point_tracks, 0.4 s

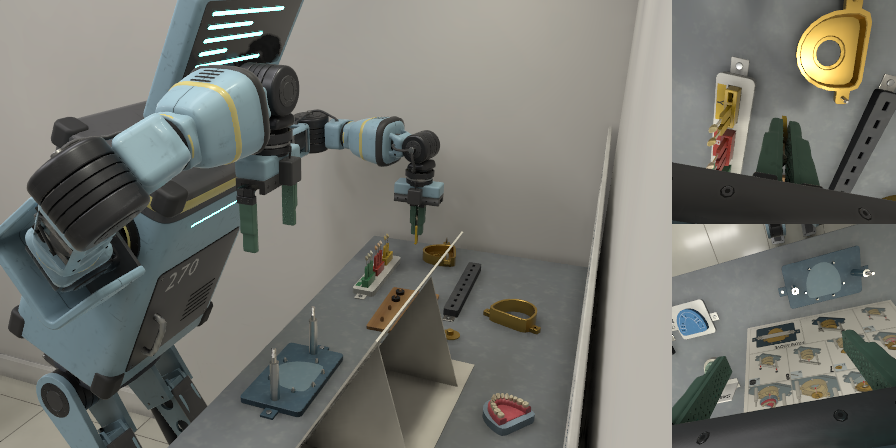R -97 9 1007, 0 94 35, 39 -32 86, 110. L 200 13 1663, 0 93 36, 93 14 -35, 5. Base. Camera 693, 0 -94 -35
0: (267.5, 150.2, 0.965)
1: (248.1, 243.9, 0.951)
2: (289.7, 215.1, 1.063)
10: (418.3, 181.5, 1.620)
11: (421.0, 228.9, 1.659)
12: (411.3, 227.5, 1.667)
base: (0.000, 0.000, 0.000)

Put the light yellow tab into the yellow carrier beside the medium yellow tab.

0: (267.5, 150.2, 0.965)
1: (248.1, 243.8, 0.951)
2: (289.7, 215.1, 1.063)
10: (391.2, 184.1, 1.649)
11: (393.6, 230.5, 1.688)
12: (385.9, 229.4, 1.695)
